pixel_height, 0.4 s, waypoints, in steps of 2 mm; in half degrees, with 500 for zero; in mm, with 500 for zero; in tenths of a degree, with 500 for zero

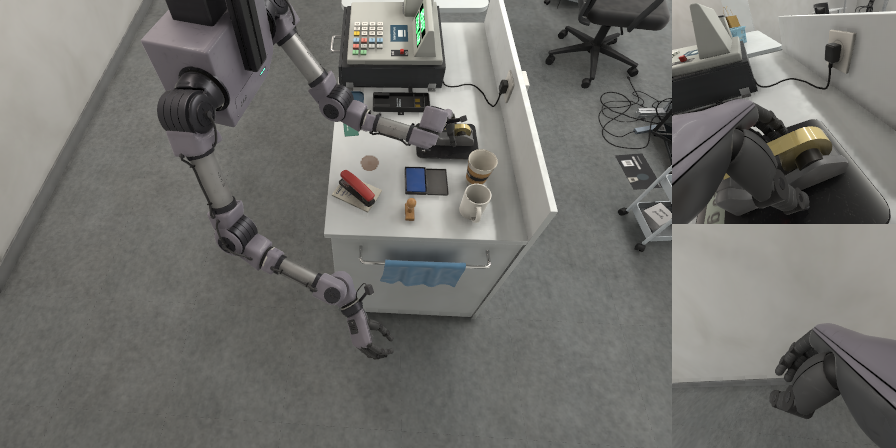R 100 1185 316, 77 62 -18, -20 -3 -98, 20, tips 15 29 124, 22 65 126, 5 64 126, -12 65 122, -32 66 110. L 370 1090 1033, 44 90 -3, -7 0 -100, 79, tips 15 0 124, 25 -93 126, 5 -94 125, -15 -94 122, -38 -92 108. Base. Camera 1888, -4 85 52, 100 4 0

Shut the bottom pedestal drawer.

R388343351500500500501t500500500i500500500m500500500r500500500l500501500 L453127413500500500503t500502500i500498500m500498500r500498500l500498499 B500500500
